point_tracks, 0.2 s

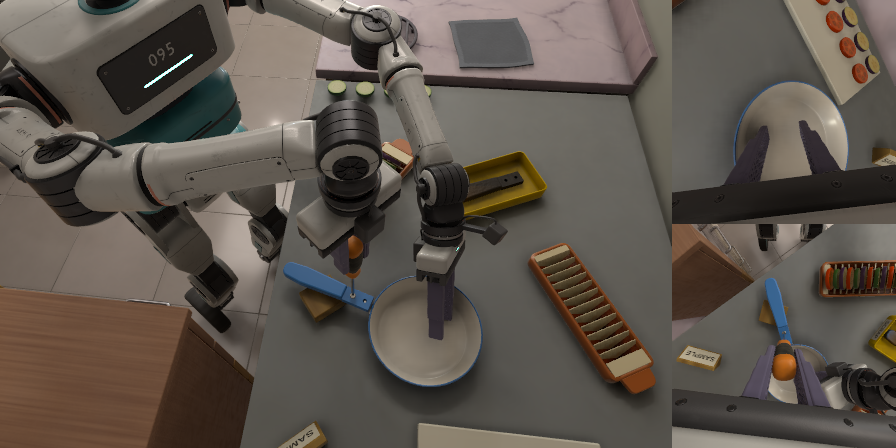R 23 48 646, 4 50 87, 75 -59 30, 28. L 187 175 773, 8 91 41, -47 40 -79, 48. Base. Camera 798, -4 -50 -86
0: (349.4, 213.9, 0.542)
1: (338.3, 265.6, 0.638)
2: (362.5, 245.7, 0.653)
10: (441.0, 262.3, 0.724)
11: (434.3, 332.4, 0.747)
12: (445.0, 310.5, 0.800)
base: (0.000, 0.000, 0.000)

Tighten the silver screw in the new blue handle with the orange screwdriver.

0: (350.7, 214.6, 0.542)
1: (349.0, 262.0, 0.641)
2: (353.6, 250.5, 0.650)
10: (440.1, 264.3, 0.732)
11: (432.9, 333.5, 0.755)
12: (443.5, 311.4, 0.808)
